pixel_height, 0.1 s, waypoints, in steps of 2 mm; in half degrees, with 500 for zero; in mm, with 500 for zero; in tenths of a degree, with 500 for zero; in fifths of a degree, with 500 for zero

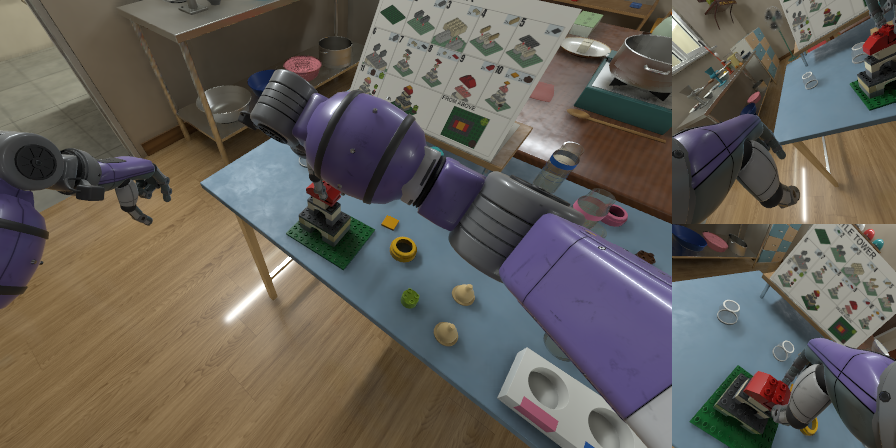R -13 411 411, 1 99 -13, 57 10 82, 15, tips 13 25 124, 15 66 125, 7 45 62, -10 43 56. L -339 427 374, 0 100 0, -26 0 -96, 27, tips 14 -18 124, 15 -76 125, 7 -43 74, -10 -41 66. Base. Head 0 52. Camera 1315, 0 79 62, 100 0 0

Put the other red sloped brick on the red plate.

R328187451500503500485t502517496i503481494m500500500r500500500 L156206444500500500501t500500500i500500500m500500500r500500500 B500500500 E499499
